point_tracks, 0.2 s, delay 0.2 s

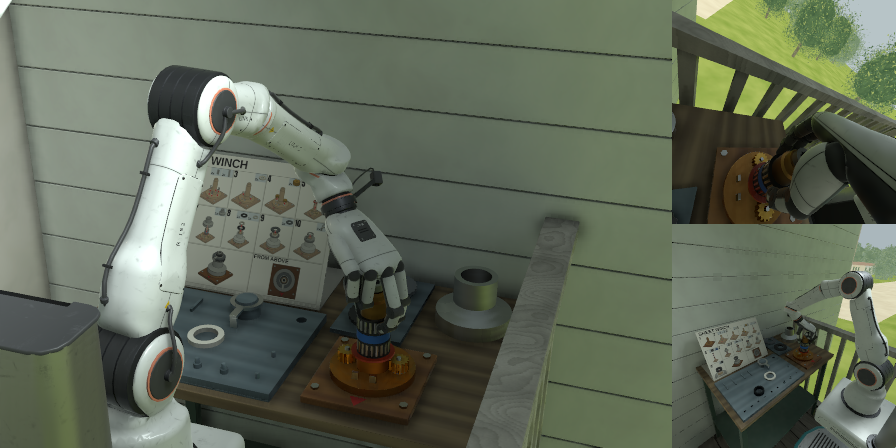R 71 161 1594, 0 91 42, 58 34 -74, 54, tips 21 27 177, 33 101 178, 9 102 178, -15 61 80, -31 59 72. Base. Camera 952, 1 -91 -42
0: (375.3, 253.2, 1.543)
1: (361.8, 304.2, 1.621)
2: (386.9, 321.3, 1.567)
3: (0.021, 0.027, 0.177)
4: (0.033, 0.101, 0.178)
5: (0.009, 0.102, 0.178)
6: (-0.015, 0.061, 0.080)
7: (-0.031, 0.059, 0.072)
base: (0.000, 0.000, 0.000)

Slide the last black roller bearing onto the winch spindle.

0: (375.2, 254.2, 1.544)
1: (360.6, 304.4, 1.624)
2: (387.9, 323.0, 1.565)
3: (0.021, 0.023, 0.177)
4: (0.034, 0.105, 0.178)
5: (0.009, 0.106, 0.178)
6: (-0.014, 0.060, 0.079)
7: (-0.030, 0.059, 0.073)
